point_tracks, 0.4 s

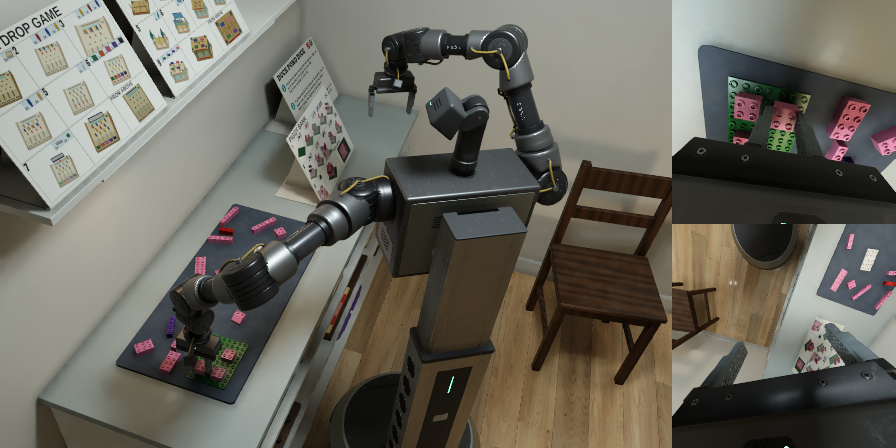R 163 -342 1886, -6 75 66, -97 10 -21, 110. L -365 385 1697, -6 75 65, -95 -25 20, 31. Base. Camera 2266, 6 -75 -66
0: (393.8, 73.6, 1.808)
1: (409.3, 108.3, 1.900)
2: (368.2, 111.1, 1.873)
10: (197.1, 336.5, 1.619)
11: (192.3, 361.8, 1.702)
12: (209.2, 367.2, 1.692)
base: (0.000, 0.000, 0.000)

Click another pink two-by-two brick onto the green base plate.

0: (393.9, 73.6, 1.808)
1: (409.4, 108.4, 1.900)
2: (368.3, 111.1, 1.873)
10: (197.3, 337.1, 1.620)
11: (197.6, 364.0, 1.701)
12: (204.3, 366.2, 1.697)
